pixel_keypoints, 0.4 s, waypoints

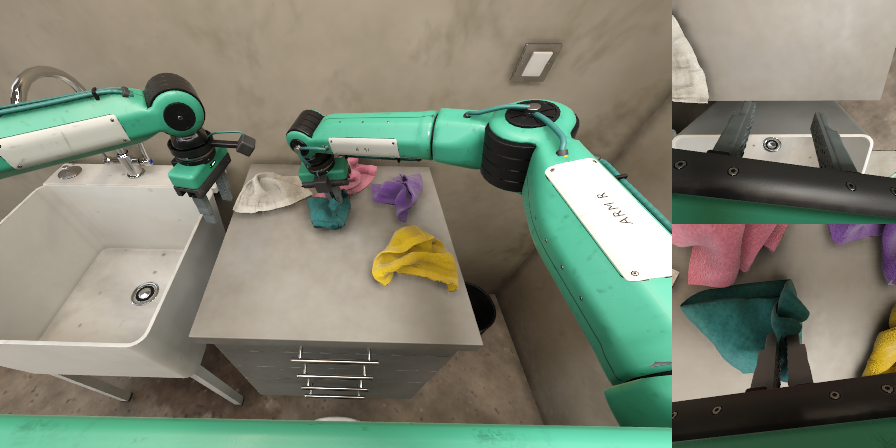R 0 -64 738, 27 56 78, 95 -3 -30, 8. L -236 -37 576, 0 66 75, -21 73 -65, 56. Base. Camera 1460, 0 -66 -75

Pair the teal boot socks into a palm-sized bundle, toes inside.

R480416508489464510502462506 L361397500 B500500500
